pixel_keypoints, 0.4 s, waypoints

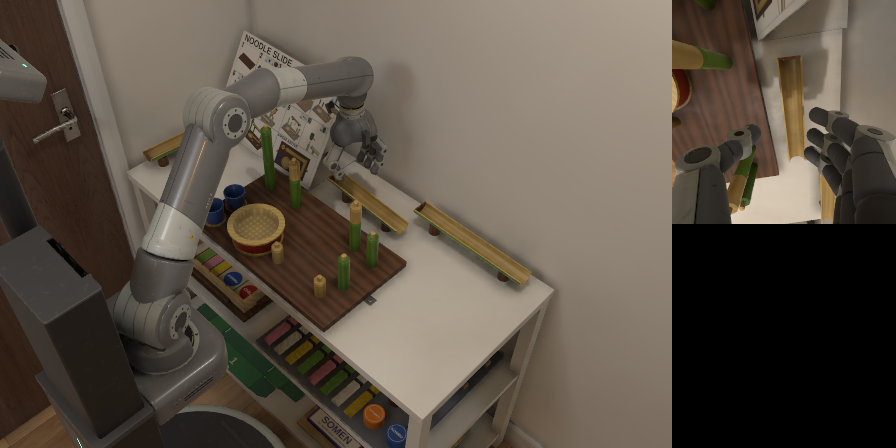R 46 -143 1834, 4 69 73, 83 -43 35, 62, tips 0 -44 176, 30 41 178, 0 42 178, -30 41 178. Base. Camera 1371, 0 -70 -71

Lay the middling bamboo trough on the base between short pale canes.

R530393526518457523542432528t500499499i500501500m500500500r500500500 B500500500
